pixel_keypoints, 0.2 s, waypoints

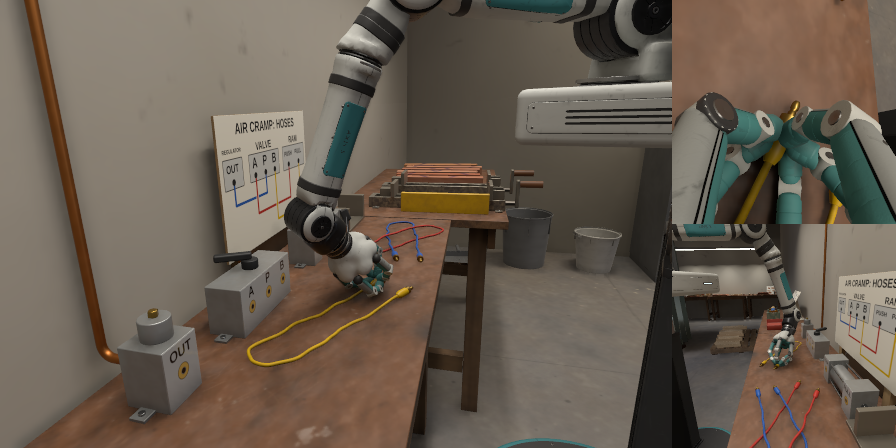R 86 116 918, 53 50 69, 55 41 -72, 10, tips 0 -14 141, 7 -4 138, 5 8 139, -5 15 142, -12 -10 142. Base. Camera 380, -4 -96 -27

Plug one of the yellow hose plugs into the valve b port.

R511541500533571505545587494t500492505i513498507m503507506r492500503l493504503 B500500500
